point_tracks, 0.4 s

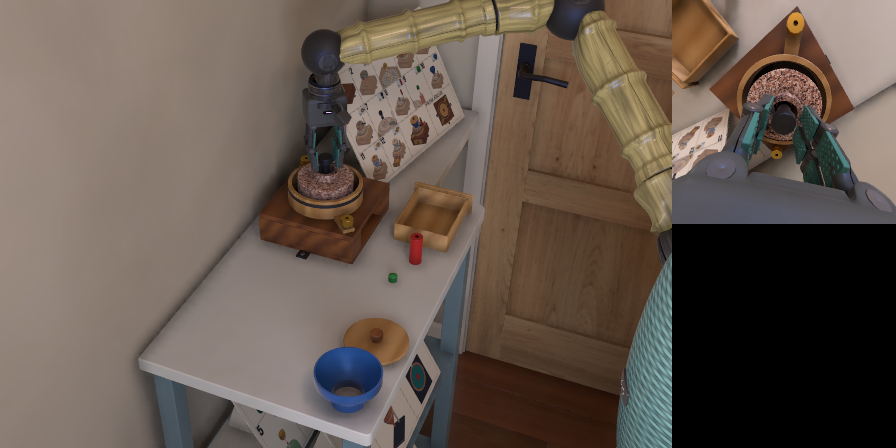R -22 -139 1819, 0 79 61, -98 14 -17, 38. Camera 1158, 0 -80 -60
0: (323.7, 103.2, 1.746)
1: (338.1, 153.1, 1.824)
2: (310.3, 156.6, 1.814)

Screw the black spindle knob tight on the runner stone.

0: (324.2, 103.5, 1.747)
1: (327.4, 153.1, 1.826)
2: (321.2, 157.2, 1.813)
